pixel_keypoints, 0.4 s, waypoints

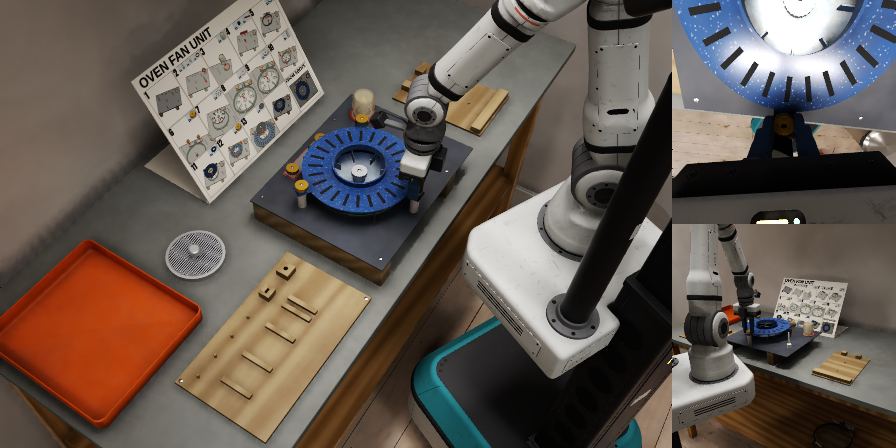R 154 -69 1372, 0 62 79, 36 -73 58, 23. Base. Camera 1170, 0 -61 -79

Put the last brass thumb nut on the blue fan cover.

R584381501570449507586443494 B501500500
